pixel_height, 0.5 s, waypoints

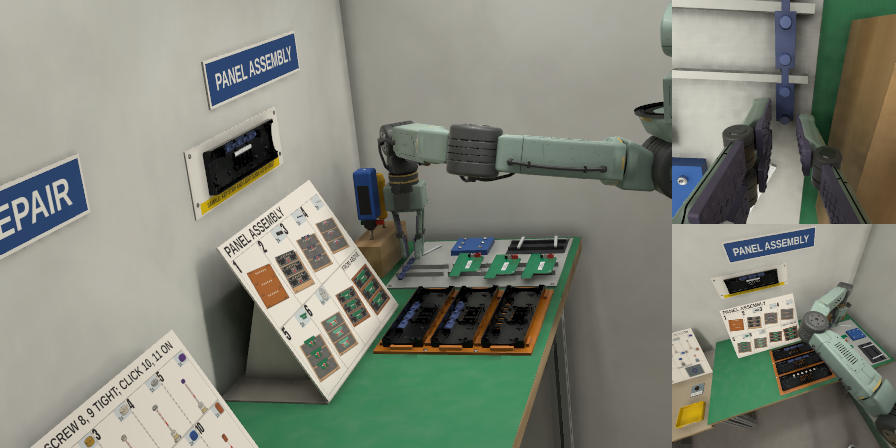R 80 660 2120, 0 100 0, -96 0 28, 19. Base. Camera 694, -3 27 96, 99 13 0

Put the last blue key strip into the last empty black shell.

R412252026500500500502
